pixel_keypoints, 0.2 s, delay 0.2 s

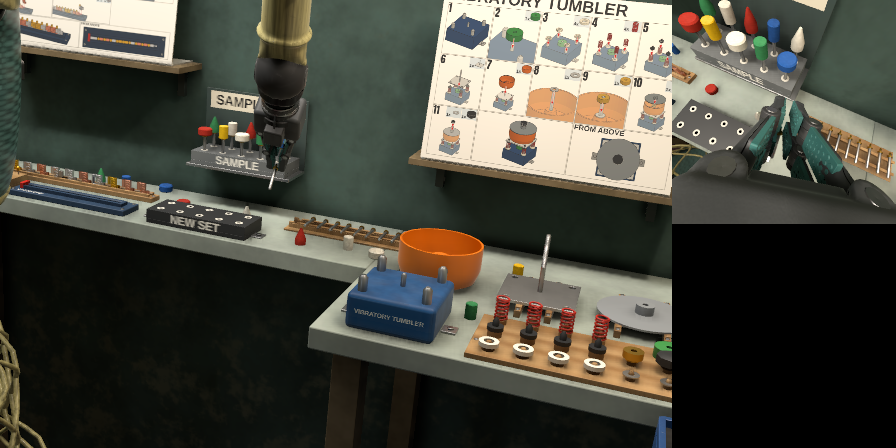R -104 -127 1624, -7 50 86, 97 24 -6, 9. Camera 520, 8 -95 -30

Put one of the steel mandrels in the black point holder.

R424370481420399490431402492
